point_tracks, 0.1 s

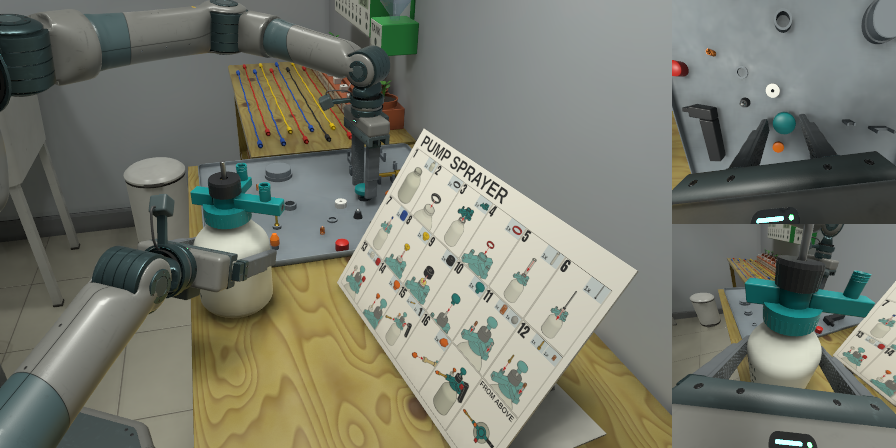R -165 43 905, 28 -8 96, 95 16 -27, 117. L 61 -83 1227, 0 86 51, -37 -48 80, 57. Base. Camera 593, 0 -86 -51
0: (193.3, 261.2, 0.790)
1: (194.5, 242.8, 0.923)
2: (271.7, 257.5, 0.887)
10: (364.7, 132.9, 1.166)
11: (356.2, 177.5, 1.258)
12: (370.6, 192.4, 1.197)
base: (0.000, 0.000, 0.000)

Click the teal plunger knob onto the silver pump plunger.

0: (193.4, 261.2, 0.790)
1: (197.1, 243.2, 0.922)
2: (268.8, 256.9, 0.888)
10: (364.2, 133.9, 1.167)
11: (355.9, 178.3, 1.259)
12: (370.3, 193.3, 1.197)
